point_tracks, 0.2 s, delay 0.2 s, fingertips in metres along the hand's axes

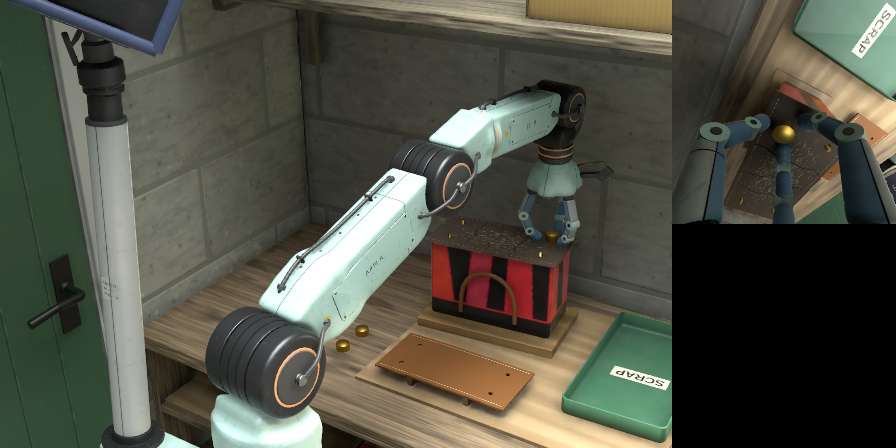R 395 17 1729, 7 88 46, -55 42 -72, 37, tips 0 -27 146, 23 13 147, -23 13 146. Base. Camera 990, -5 -90 -44
0: (553.8, 172.4, 1.674)
1: (557.5, 225.4, 1.750)
2: (545.5, 238.9, 1.709)
3 thumb: (0.000, -0.027, 0.146)
4 index: (0.023, 0.013, 0.147)
5 middle: (-0.023, 0.013, 0.146)
base: (0.000, 0.000, 0.000)

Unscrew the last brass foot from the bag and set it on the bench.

0: (553.8, 172.4, 1.674)
1: (556.7, 226.2, 1.748)
2: (546.4, 238.1, 1.711)
3 thumb: (0.000, -0.022, 0.145)
4 index: (0.019, 0.010, 0.145)
5 middle: (-0.018, 0.010, 0.145)
